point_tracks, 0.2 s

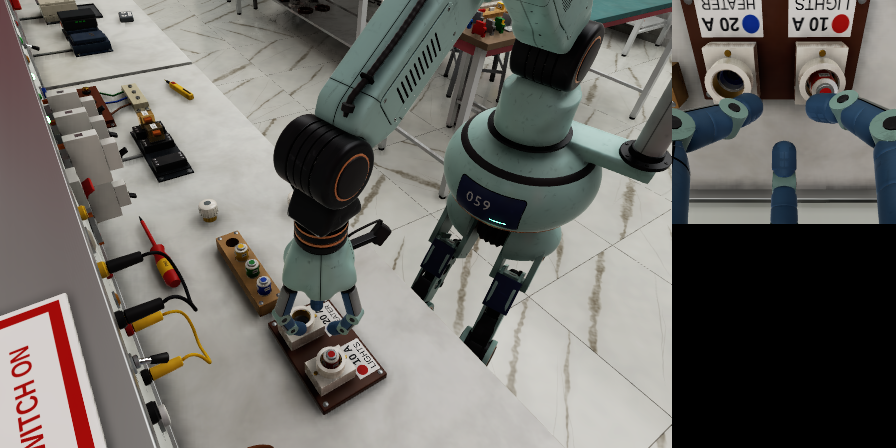R -25 126 603, -5 74 67, 5 67 -74, 34, tips 0 -24 147, 21 13 146, -22 13 147. Base. Camera 607, 5 -74 -67
0: (318.9, 254.4, 0.523)
1: (315.9, 300.7, 0.623)
2: (316.6, 333.6, 0.583)
3: (0.000, -0.024, 0.147)
4: (0.021, 0.013, 0.146)
5: (-0.022, 0.013, 0.147)
base: (0.000, 0.000, 0.000)

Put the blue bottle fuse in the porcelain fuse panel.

0: (295.2, 228.3, 0.544)
1: (296.0, 276.5, 0.644)
2: (295.3, 306.7, 0.605)
3: (0.000, -0.024, 0.146)
4: (0.022, 0.013, 0.147)
